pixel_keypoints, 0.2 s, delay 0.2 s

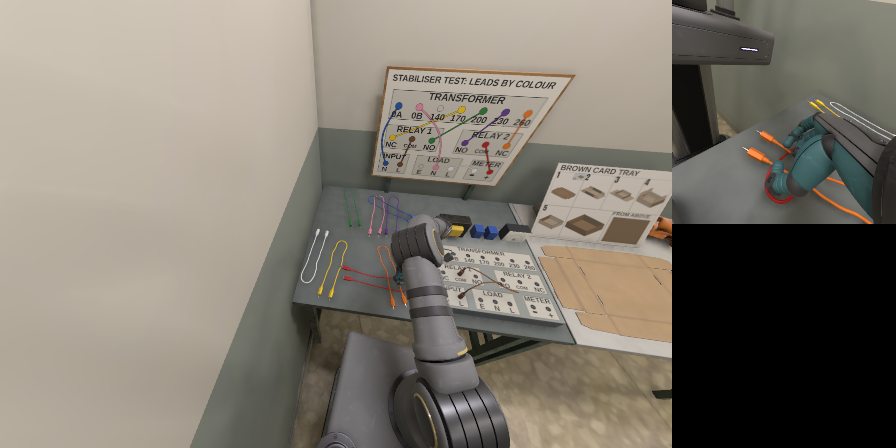R 240 205 761, 8 93 37, -99 13 -11, 13, tips 14 22 90, 14 57 91, 5 37 62. Base. Camera 765, 0 -64 -77

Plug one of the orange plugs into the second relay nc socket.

R569559502572603501565605503t500500500i500500500m500500500 B500500500
